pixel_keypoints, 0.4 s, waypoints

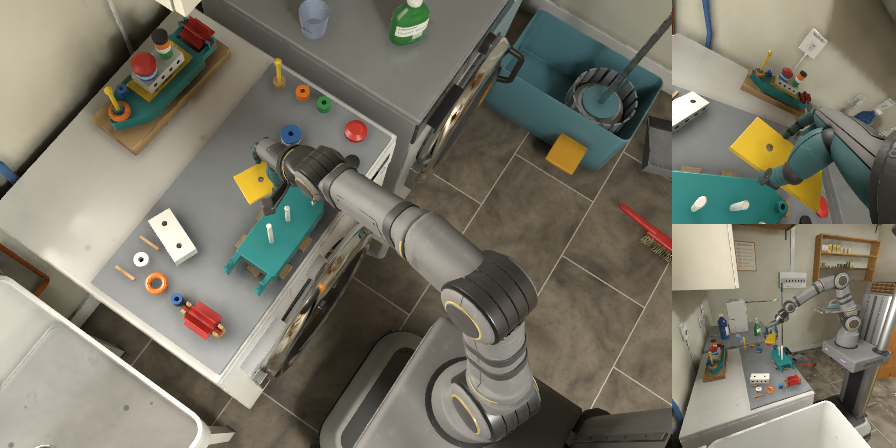R -119 -85 1175, -19 37 91, -50 -83 23, 36, tips 13 4 105, 12 68 105, 5 38 52. Base. Camera 1264, 5 -31 -95

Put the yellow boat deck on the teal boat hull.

R441435488447495491427475485t500511500i501491500m500500500
